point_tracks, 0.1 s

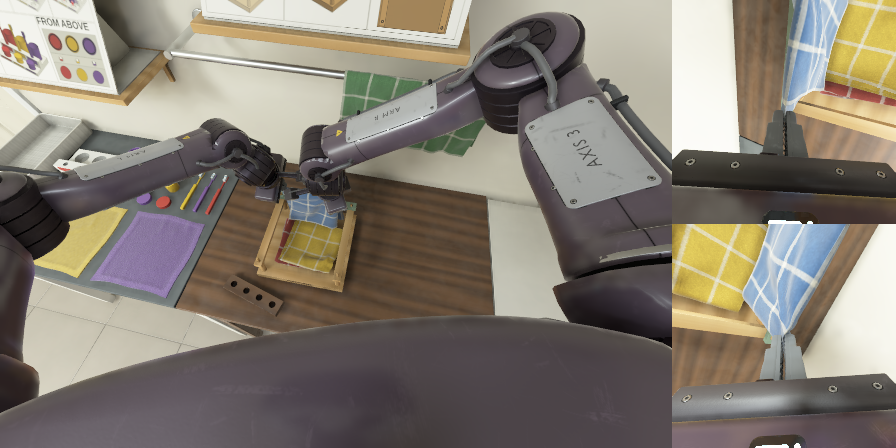R -5 -75 738, 7 6 100, -30 -95 8, 3. L -148 -103 748, 7 6 100, -18 98 -5, 2. Base. Head -8 60. Camera 1582, 0 -49 -87
0: (329.1, 186.4, 0.618)
1: (334.6, 199.1, 0.737)
2: (332.0, 191.2, 0.738)
10: (267.0, 175.0, 0.628)
11: (280.1, 189.3, 0.747)
12: (281.6, 181.5, 0.748)
base: (0.000, 0.000, 0.000)
head: (-0.138, 1.049)

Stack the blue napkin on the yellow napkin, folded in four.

0: (328.2, 193.3, 0.620)
1: (333.6, 204.8, 0.738)
2: (331.1, 196.7, 0.740)
10: (266.5, 181.6, 0.630)
11: (279.3, 194.6, 0.750)
12: (280.9, 186.7, 0.751)
